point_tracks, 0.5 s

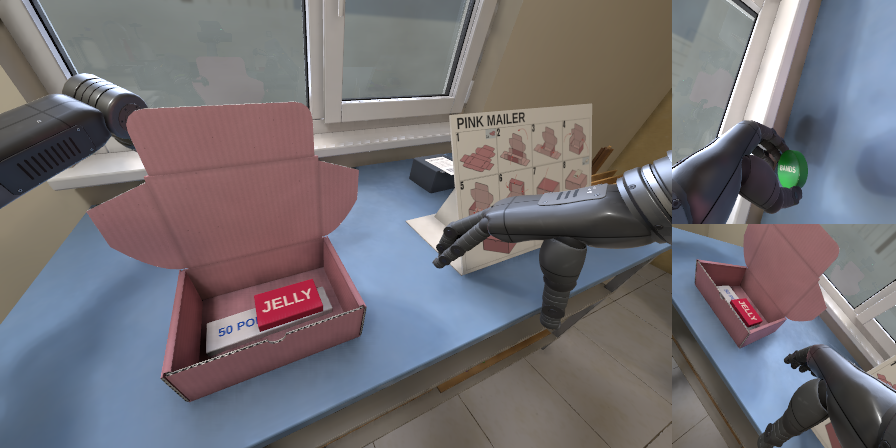R 180 70 274, -2 79 61, -70 -45 56, 96, tips 15 -12 123, 21 105 124, 4 106 126, -13 107 122, -27 102 104. L -364 -92 550, -36 69 63, -23 59 -77, 46, tips 15 -13 124, 21 -75 125, 4 -73 125, -12 -68 122, -27 -69 109. Base. Head -4 17. Camera 359, 2 -79 -61
0: (548.8, 194.4, 0.201)
1: (549.0, 316.9, 0.242)
2: (441.9, 256.9, 0.306)
3: (0.015, -0.012, 0.123)
4: (0.021, 0.105, 0.124)
5: (0.004, 0.106, 0.126)
6: (-0.013, 0.107, 0.122)
7: (-0.027, 0.102, 0.104)
10: (175.9, 136.7, 0.474)
11: (168.5, 190.6, 0.524)
12: (189.6, 177.7, 0.575)
13: (0.015, -0.013, 0.124)
14: (0.021, -0.075, 0.125)
15: (0.004, -0.073, 0.125)
16: (-0.012, -0.068, 0.122)
17: (-0.027, -0.069, 0.109)
base: (0.000, 0.000, 0.000)
head: (-0.070, 0.291)

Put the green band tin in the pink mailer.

0: (549.3, 194.4, 0.200)
1: (549.3, 317.0, 0.241)
2: (442.1, 256.8, 0.306)
7: (-0.028, 0.103, 0.103)
10: (174.3, 136.4, 0.472)
11: (169.6, 189.0, 0.528)
12: (186.1, 179.0, 0.567)
13: (0.016, -0.029, 0.122)
14: (0.021, -0.064, 0.123)
15: (0.004, -0.069, 0.124)
